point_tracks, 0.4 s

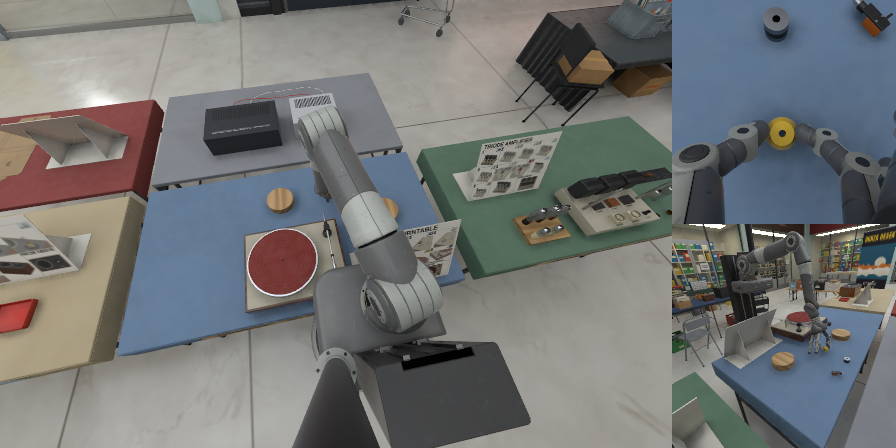R -29 -174 1190, 5 -6 100, 100 3 -5, 26, tips 0 -28 176, 30 115 165, 0 22 178, -30 117 163. Base. Head -10 63. Camera 1027, 0 -45 -89
0: (327.6, 188.0, 1.070)
1: (325.2, 190.2, 1.191)
2: (333.8, 190.3, 1.189)
3: (0.000, -0.028, 0.176)
4: (0.030, 0.115, 0.165)
5: (0.000, 0.022, 0.178)
6: (-0.030, 0.117, 0.163)
base: (0.000, 0.000, 0.000)
head: (-0.176, 1.100)

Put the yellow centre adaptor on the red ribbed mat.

0: (327.2, 187.2, 1.045)
1: (326.4, 189.6, 1.165)
2: (332.1, 189.7, 1.164)
3: (0.000, -0.020, 0.174)
4: (0.030, 0.102, 0.173)
5: (0.000, 0.011, 0.174)
6: (-0.030, 0.106, 0.171)
